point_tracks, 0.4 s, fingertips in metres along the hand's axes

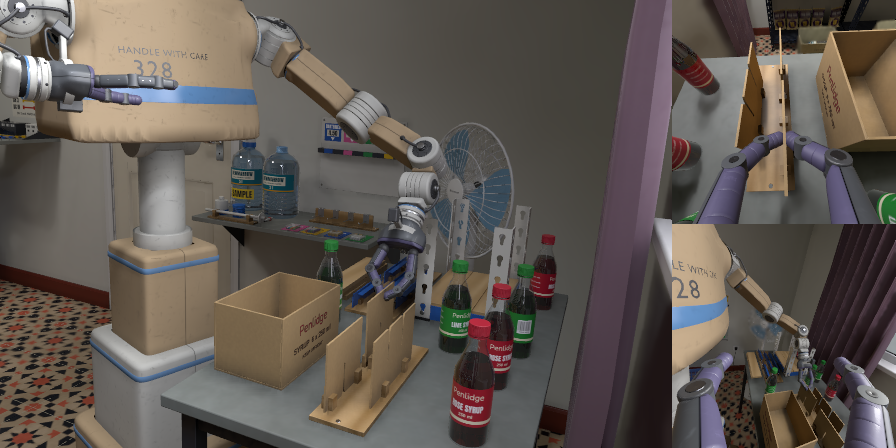R -293 -207 871, 76 -4 65, 65 0 -76, 119, tips 0 -68 147, 0 67 147. L 90 126 1022, -33 84 -42, -90 -14 42, 0, tips 0 7 145, 0 -6 146. Base. Camera 471, 5 -97 -22
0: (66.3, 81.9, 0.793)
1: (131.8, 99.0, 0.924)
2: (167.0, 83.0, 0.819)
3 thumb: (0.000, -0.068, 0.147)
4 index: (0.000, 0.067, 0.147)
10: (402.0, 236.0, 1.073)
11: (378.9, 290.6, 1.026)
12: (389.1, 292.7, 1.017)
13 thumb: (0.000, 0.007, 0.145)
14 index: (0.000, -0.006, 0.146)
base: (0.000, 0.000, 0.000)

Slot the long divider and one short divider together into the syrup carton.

0: (67.0, 81.7, 0.794)
1: (135.6, 97.4, 0.914)
2: (163.3, 84.7, 0.831)
3 thumb: (0.000, -0.056, 0.146)
4 index: (0.000, 0.049, 0.147)
10: (404.2, 190.7, 1.053)
11: (380.8, 244.3, 1.007)
12: (391.2, 246.0, 0.998)
13 thumb: (0.000, -0.015, 0.132)
14 index: (0.000, 0.028, 0.123)
